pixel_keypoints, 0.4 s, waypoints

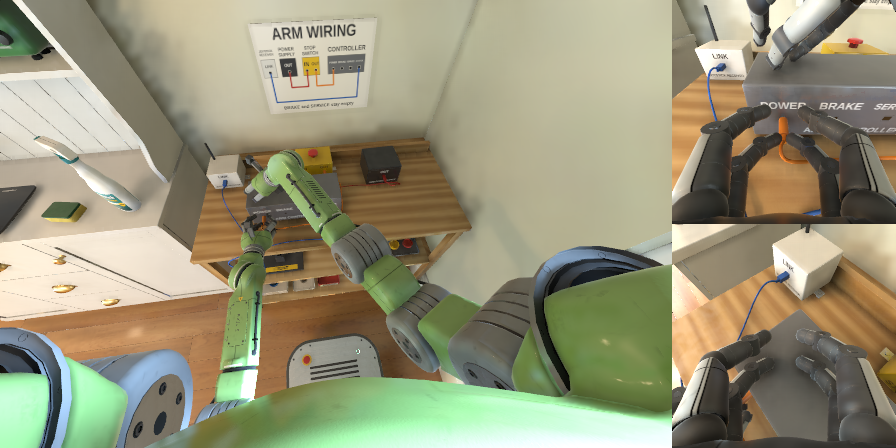R -279 -125 793, -59 10 80, 49 -74 46, 27, tips 18 -21 146, 18 22 146, -18 22 147, -18 -20 146. L -261 -11 792, -11 -61 78, 99 -10 6, 29, tips 18 22 146, 18 -22 147, -18 -9 146, -18 10 147. Base. Camera 727, 0 -54 -84

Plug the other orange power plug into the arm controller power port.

R434440520417461515428444521t500499500i500501500m500502502r500491504 L420523505434488504417491504i500500500m500501500r500497499 B500500500
